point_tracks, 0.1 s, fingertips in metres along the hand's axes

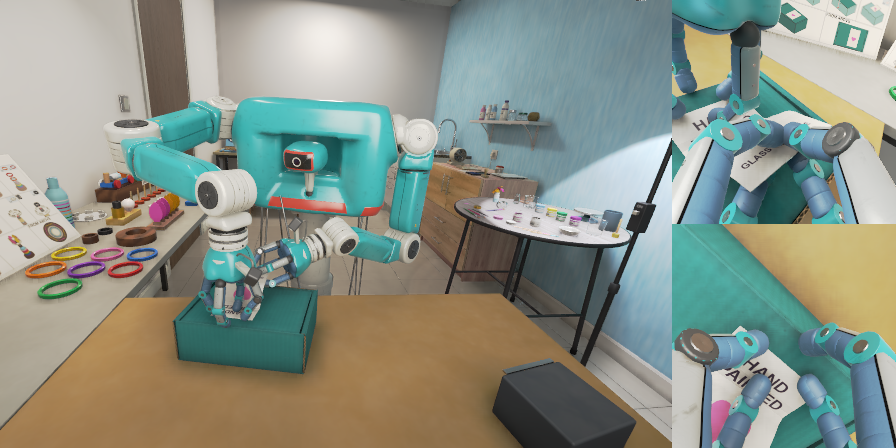R -182 155 532, -6 96 29, -99 -8 6, 31, tips 0 -22 122, 22 0 123, 0 22 122, -22 0 122. L -170 101 606, -83 33 -44, -36 -93 -2, 0, tips 0 7 122, 8 0 121, 0 -6 123, -7 0 122. Base. Camera 425, 6 -94 -32
0: (228.1, 247.7, 0.498)
1: (244.9, 313.4, 0.531)
2: (216.6, 310.5, 0.534)
3 thumb: (0.000, -0.022, 0.122)
4 index: (0.022, 0.000, 0.123)
5 middle: (0.000, 0.022, 0.122)
6 ring: (-0.022, 0.000, 0.122)
10: (302.4, 251.0, 0.659)
11: (247.3, 269.0, 0.606)
12: (251.0, 278.3, 0.606)
13 thumb: (0.000, 0.007, 0.122)
14 index: (0.008, 0.000, 0.121)
15 middle: (0.000, -0.006, 0.123)
16 ring: (-0.007, 0.000, 0.122)
base: (0.000, 0.000, 0.000)

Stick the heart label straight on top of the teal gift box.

0: (228.4, 253.2, 0.501)
1: (240.7, 317.6, 0.535)
2: (221.2, 315.6, 0.537)
3 thumb: (0.000, -0.015, 0.119)
4 index: (0.011, 0.000, 0.118)
5 middle: (0.000, 0.011, 0.118)
6 ring: (-0.012, 0.000, 0.118)
10: (302.4, 250.9, 0.658)
11: (247.1, 268.6, 0.605)
12: (250.9, 278.2, 0.606)
13 thumb: (-0.002, -0.002, 0.117)
14 index: (-0.001, 0.000, 0.115)
15 middle: (0.001, 0.011, 0.112)
16 ring: (0.008, 0.000, 0.113)
